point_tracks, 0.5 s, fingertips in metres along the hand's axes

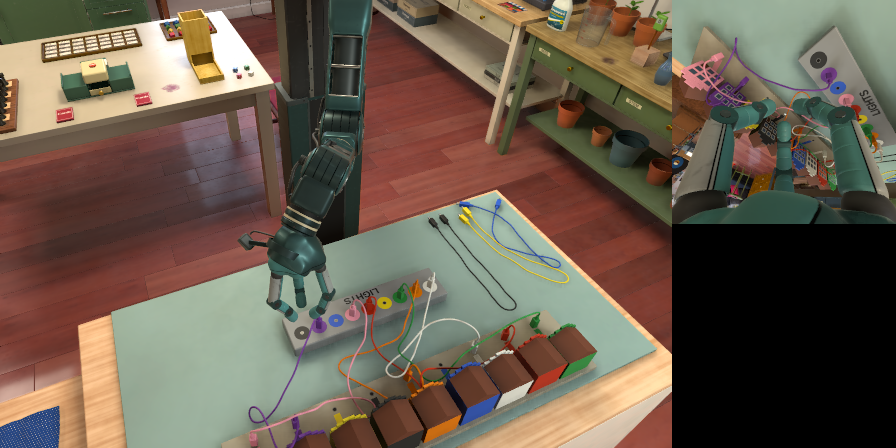R -58 144 828, 5 87 49, 77 -35 54, 24, tips 0 -20 153, 18 10 153, -18 10 152. Base. Camera 1708, 0 -72 -70
0: (294.8, 248.3, 0.768)
1: (291.0, 312.9, 0.816)
2: (311.7, 301.3, 0.840)
3 thumb: (0.000, -0.020, 0.153)
4 index: (0.018, 0.010, 0.153)
5 middle: (-0.018, 0.010, 0.152)
base: (0.000, 0.000, 0.000)

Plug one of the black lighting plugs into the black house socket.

0: (344.8, 216.6, 0.821)
1: (335.3, 269.8, 0.892)
2: (351.1, 256.8, 0.916)
3 thumb: (0.000, -0.021, 0.152)
5 middle: (-0.018, 0.011, 0.152)
